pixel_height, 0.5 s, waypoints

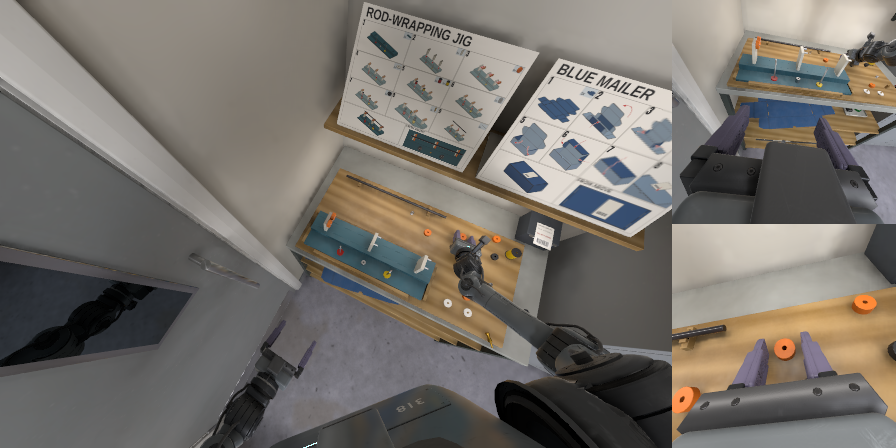R 517 926 304, 36 58 73, 90 0 -45, 46. L -111 756 -49, 47 42 78, 86 0 -51, 94. Base. Camera 957, 0 93 36, 100 0 0

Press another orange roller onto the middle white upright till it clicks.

R463236030500500500471 L296335201 B500500500
